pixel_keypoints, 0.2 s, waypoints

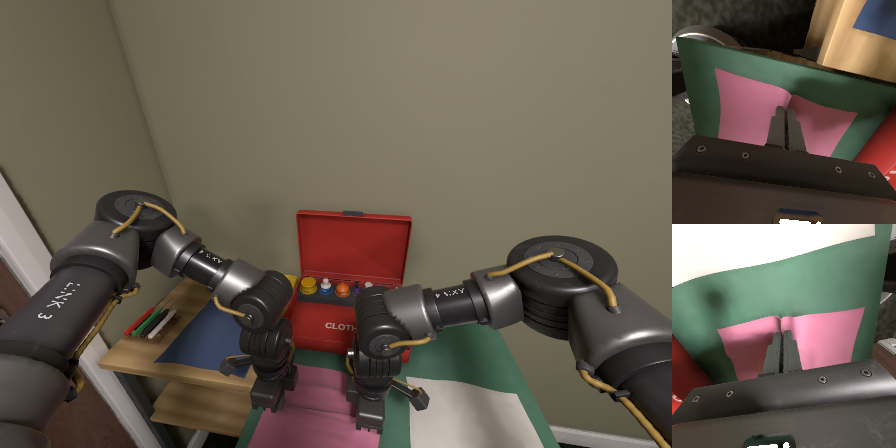R 65 403 516, -1 89 45, -16 44 -88, 2. L -124 388 545, 0 89 45, 16 -44 88, 2. Base. Camera 610, 0 -89 -45

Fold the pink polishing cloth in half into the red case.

R535729484531776480530789491 L435703485444752481441763492 B500500500
